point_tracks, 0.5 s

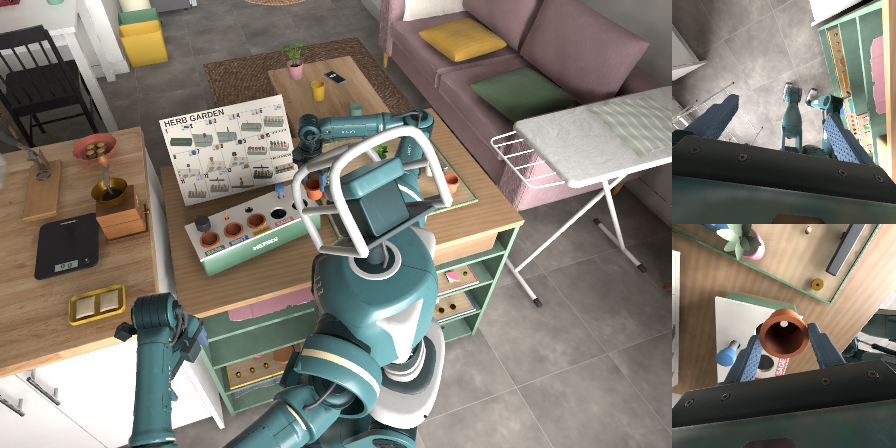R -69 -127 1445, 3 67 75, 83 40 -39, 59. L -297 286 929, 2 67 75, 31 -71 63, 110. Base. Camera 1174, -2 -67 -75
0: (310.1, 152.0, 1.356)
1: (302.4, 177.5, 1.460)
2: (323.1, 186.8, 1.430)
10: (169.7, 337.3, 0.840)
11: (202.6, 338.1, 0.970)
12: (169.1, 397.1, 0.888)
base: (0.000, 0.000, 0.000)

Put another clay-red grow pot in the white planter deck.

0: (271.8, 164.1, 1.338)
1: (267.4, 189.4, 1.442)
2: (286.2, 198.4, 1.414)
10: (169.7, 337.3, 0.839)
11: (202.6, 338.0, 0.970)
12: (169.1, 397.1, 0.888)
